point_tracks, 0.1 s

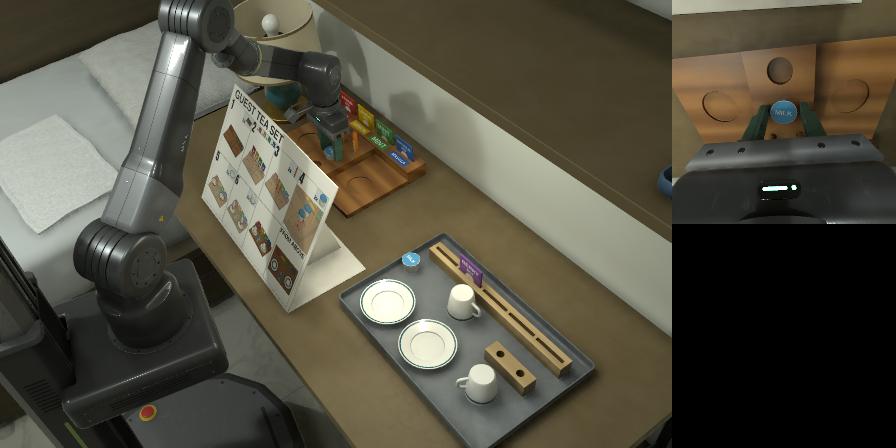R -11 -177 1659, 10 69 72, -57 -56 61, 46. Base. Camera 1126, -10 -68 -72
0: (325.2, 109.0, 1.572)
1: (338.2, 156.1, 1.639)
2: (322.9, 142.5, 1.678)
base: (0.000, 0.000, 0.000)

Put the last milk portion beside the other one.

0: (324.1, 100.8, 1.555)
1: (338.0, 149.3, 1.620)
2: (321.3, 134.7, 1.663)
